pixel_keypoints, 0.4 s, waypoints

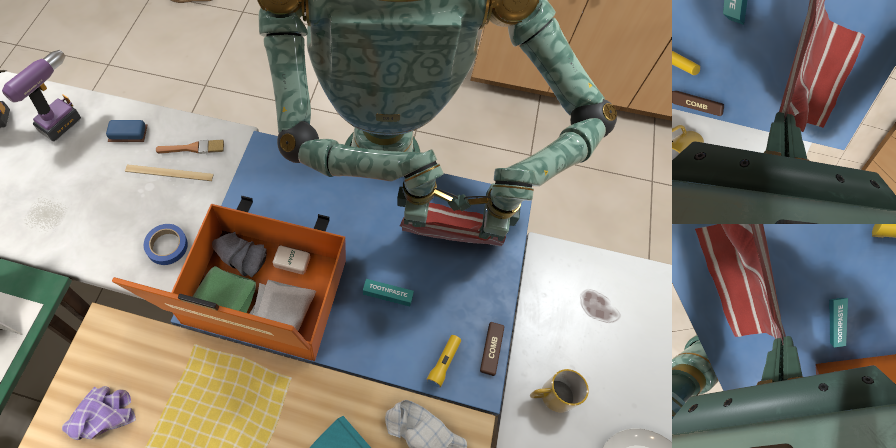R 188 -9 1366, 9 48 87, -21 87 -45, 2. L 338 18 1344, -5 46 89, 22 -86 46, 2. Base. Camera 1368, -2 -48 -88

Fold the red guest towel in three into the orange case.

R581432473581468476579484473 L664450474648488474647497476 B500500500
